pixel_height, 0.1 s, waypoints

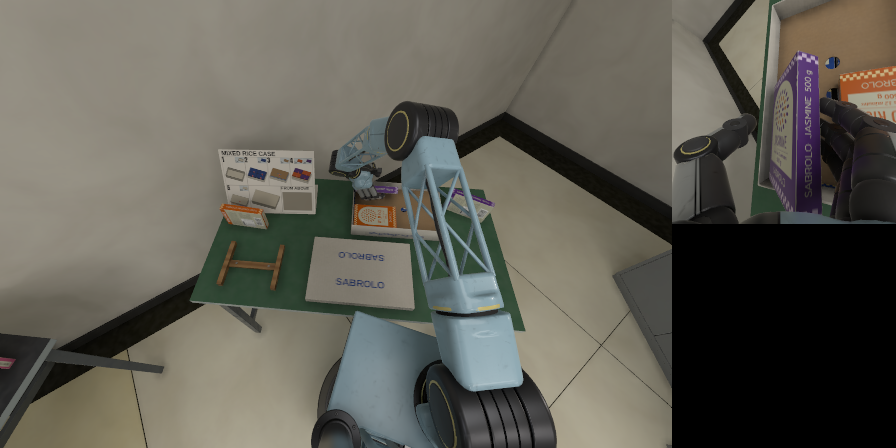R 187 888 804, 61 74 29, -8 42 -91, 75, tips 0 -50 175, 30 50 178, 0 48 178, -30 51 178. Base. Camera 1020, 0 83 55, 100 0 0

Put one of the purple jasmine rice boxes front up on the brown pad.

R375185131502489525501t500500500i500498500m500500500r500497500 B500500500
